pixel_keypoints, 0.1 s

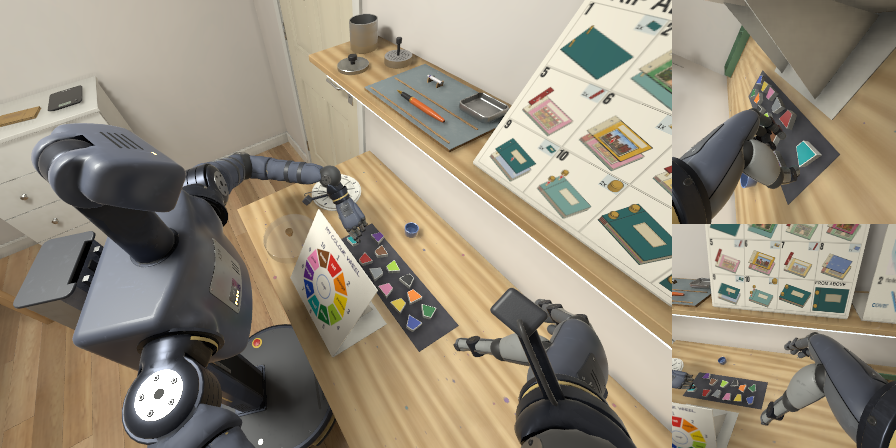R 209 126 373, -11 10 99, 94 -32 14, 96, tips 15 -12 123, 21 106 124, 4 106 125, -13 107 122, -28 104 102. L 67 32 1066, 34 52 79, -32 -72 61, 31, tips 15 -16 125, 15 -79 126, 6 -44 74, -10 -40 66, -22 -39 60. Camera 915, -10 -62 -78

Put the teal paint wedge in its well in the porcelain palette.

R763703500t500500500 L507487509513505511520525506t500501500i500500500m500500500l500500500
